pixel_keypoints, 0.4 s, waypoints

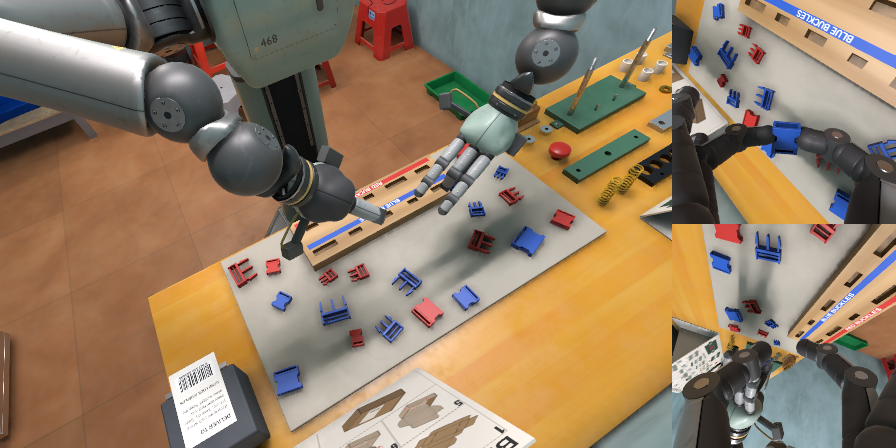R 46 -17 565, 60 22 77, -71 -28 64, 22, tips 0 -20 145, 23 103 129, 0 19 147, -23 102 129. L 192 -63 632, -42 73 53, 51 -29 81, 16, tips 0 19 128, 23 -79 145, 0 -15 130, -23 -79 145. Base. Camera 646, -12 -58 -80

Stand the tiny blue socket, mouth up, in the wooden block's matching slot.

R497426492557459492532467493t500499501i500501500m500500500r500500500 L636380528585460492591470511t500492496i500500500m500513493r500500500 B500500500
